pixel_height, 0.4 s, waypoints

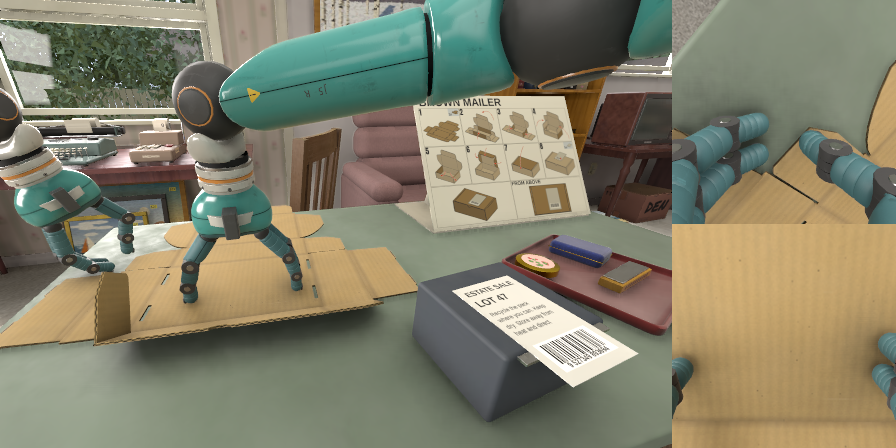R -126 232 336, -2 99 11, 96 -1 27, 124, tips 0 -71 145, 12 70 146, -12 69 147. L -365 229 416, 19 94 28, 54 -34 77, 20, tips 0 19 145, 12 -18 147, -12 -18 147. Base. Camera 251, 0 39 92, 100 0 0

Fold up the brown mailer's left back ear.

R248293004499501500499t500500500i500499500m500498501 L120247024500505500501t500500500i500500500m500499500 B500500500
